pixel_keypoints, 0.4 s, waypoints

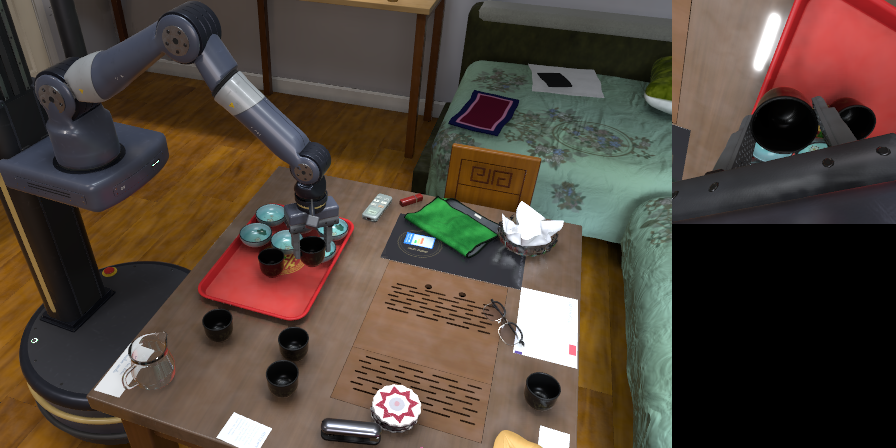R -54 57 1300, -1 80 60, -93 20 -29, 61. Base. Camera 930, 1 -80 -60

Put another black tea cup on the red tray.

R465479509481537507450548509 B500500500
